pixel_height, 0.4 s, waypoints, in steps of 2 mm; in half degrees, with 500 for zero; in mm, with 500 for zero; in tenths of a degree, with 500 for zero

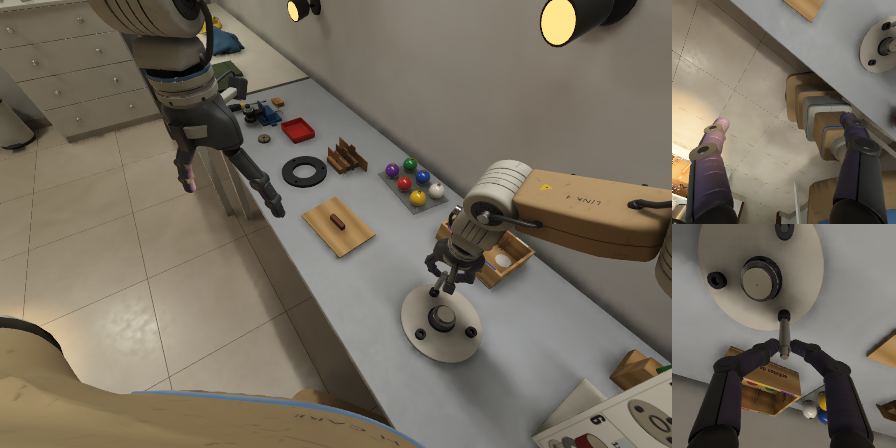R 247 572 317, 9 98 16, -87 0 50, 9, tips 0 -12 145, 0 13 146. L -152 290 289, 0 100 0, 94 0 -33, 126, tips 0 75 146, 0 -74 147. Base. Camera 1464, 0 77 63, 100 0 0

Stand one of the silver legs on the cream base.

R443276442500500500491t500515493i500477489 L230195587500500500500
